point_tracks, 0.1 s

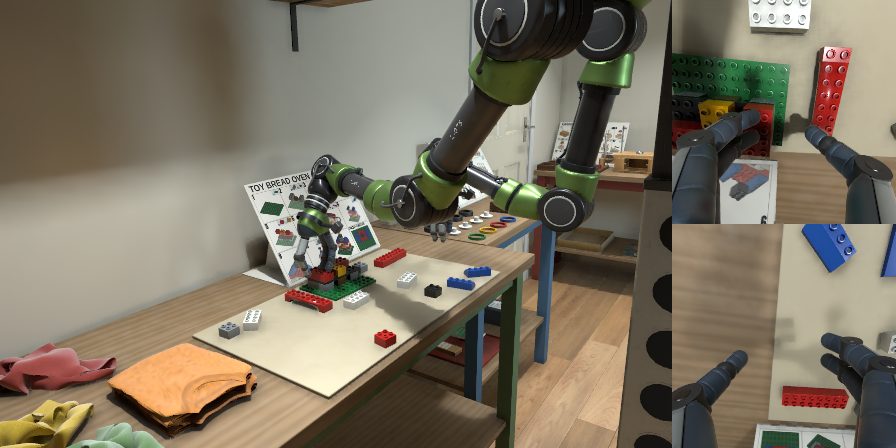R 307 22 1477, 4 97 25, -48 24 -84, 74, tips 0 -46 146, 12 45 147, -12 45 147. L -49 108 1286, 5 96 27, -67 23 -71, 46, tips 0 30 145, 12 -32 148, -12 -33 148. Base. Camera 1317, -4 -96 -26
0: (443.4, 189.3, 1.447)
1: (447.9, 226.7, 1.517)
2: (437.9, 235.2, 1.437)
3: (0.000, -0.046, 0.146)
4: (0.012, 0.045, 0.147)
5: (-0.012, 0.045, 0.147)
10: (312.2, 220.0, 1.254)
11: (305.7, 270.7, 1.262)
12: (324.2, 263.0, 1.309)
13: (0.000, 0.030, 0.145)
14: (0.012, -0.032, 0.148)
15: (-0.012, -0.033, 0.148)
base: (0.000, 0.000, 0.000)

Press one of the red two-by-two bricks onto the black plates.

0: (444.2, 189.1, 1.446)
1: (448.6, 226.6, 1.517)
2: (438.5, 235.0, 1.437)
4: (0.012, 0.046, 0.147)
5: (-0.012, 0.046, 0.147)
10: (322.2, 218.2, 1.211)
11: (313.2, 270.5, 1.221)
12: (333.9, 262.0, 1.271)
14: (0.012, -0.038, 0.149)
15: (-0.012, -0.038, 0.149)
